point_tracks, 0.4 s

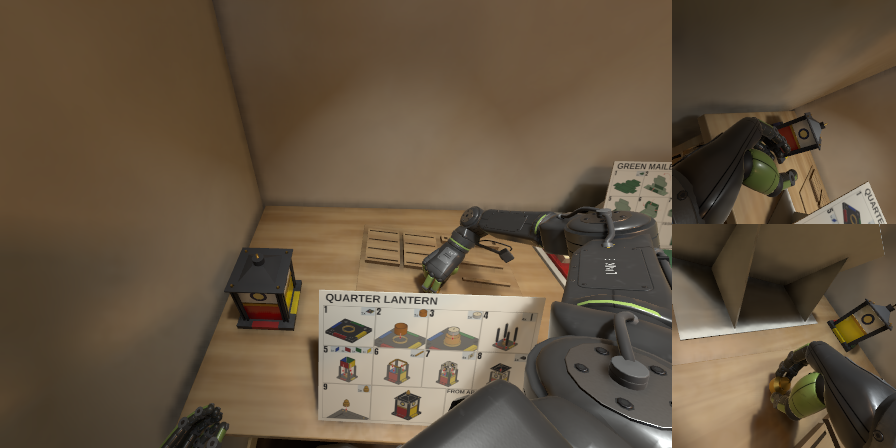R 292 186 740, -1 74 67, -82 38 -43, 20, tips 15 28 124, 24 63 125, 6 64 125, -10 42 56, -22 42 51. L -203 330 421, 62 -58 53, 75 21 -63, 26, tips 15 -27 124, 21 -67 125, 4 -67 126, -12 -68 122, -27 -70 109. Base. Camera 678, 0 -75 -66
0: (447.1, 260.3, 0.659)
1: (439.1, 283.3, 0.748)
2: (430.1, 290.0, 0.731)
3: (0.015, 0.028, 0.124)
4: (0.024, 0.063, 0.125)
5: (0.006, 0.064, 0.125)
6: (-0.010, 0.042, 0.056)
7: (-0.022, 0.042, 0.051)
10: (139.4, 505.7, 0.358)
11: (219.4, 431.1, 0.407)
12: (207.3, 411.7, 0.436)
13: (0.015, -0.027, 0.124)
14: (0.021, -0.067, 0.125)
15: (0.004, -0.067, 0.126)
16: (-0.012, -0.068, 0.122)
17: (-0.027, -0.070, 0.109)
base: (0.000, 0.000, 0.000)

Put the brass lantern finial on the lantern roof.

0: (427.1, 253.9, 0.638)
1: (419.6, 279.6, 0.724)
2: (413.5, 283.9, 0.713)
3: (0.016, 0.039, 0.121)
4: (0.023, 0.058, 0.124)
5: (0.006, 0.058, 0.123)
6: (-0.010, 0.042, 0.057)
10: (138.7, 506.0, 0.358)
11: (218.8, 431.4, 0.407)
12: (206.8, 412.0, 0.436)
14: (0.021, -0.067, 0.126)
16: (-0.012, -0.067, 0.122)
